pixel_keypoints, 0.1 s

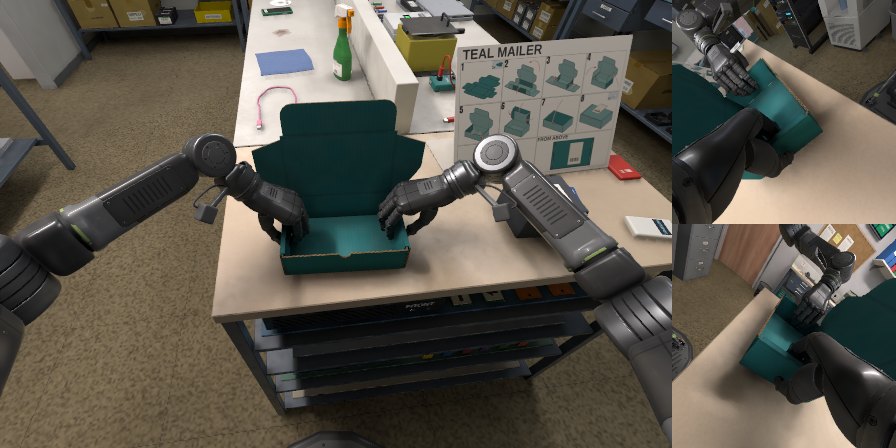R 126 18 658, -24 65 72, -97 -11 -22, 11, tips 16 37 122, 21 62 125, 4 63 124, -12 65 120, -27 63 109. L -100 34 656, 0 65 76, -100 -4 4, 4, tips 15 -39 123, 19 -58 125, 4 -57 125, -12 -57 120, -27 -57 109. Base. Head 0 48. Camera 542, 0 -66 -76

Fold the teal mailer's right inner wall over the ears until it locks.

R588448500565512498556511501t502520491i499487495m500496499r499500500l501497499 L442463504446525503455526503t502477489i500518493m500506497r500500500l500500500 B500500500
